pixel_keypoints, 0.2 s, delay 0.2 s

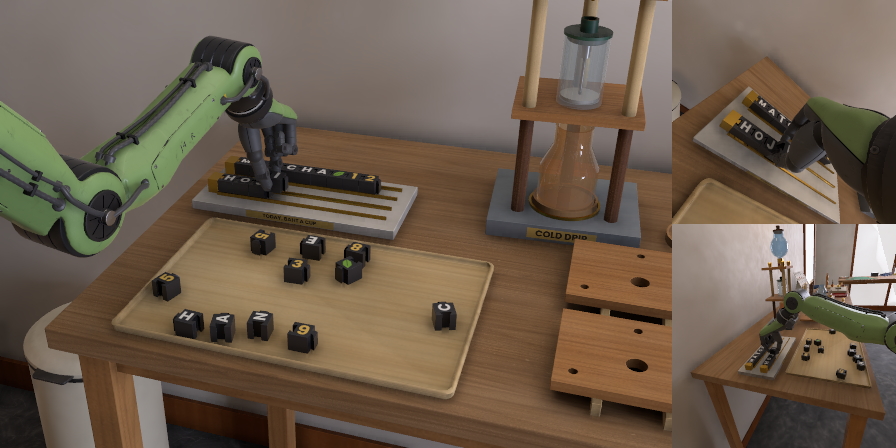R -93 -69 1240, 12 88 46, 31 -47 83, 9, tips 15 30 124, 15 64 125, 7 45 63, -10 44 55. Base. Camera 596, 0 -87 -49

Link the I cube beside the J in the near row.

R420316504432439507436430501t501515495i502486496m500500500r500500500 B500500500
